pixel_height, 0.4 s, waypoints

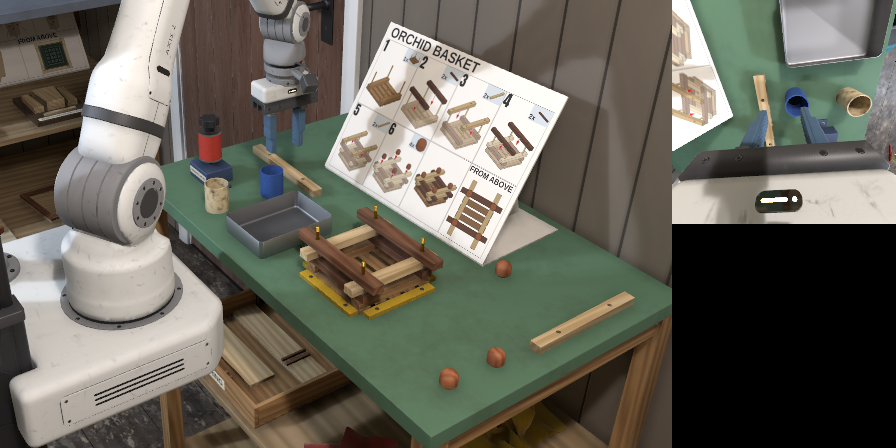R -68 724 1447, 0 100 -1, -81 0 -58, 45. Base. Camera 828, 2 53 85, 100 -3 0

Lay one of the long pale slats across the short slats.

R285143064500498501500 B501500500
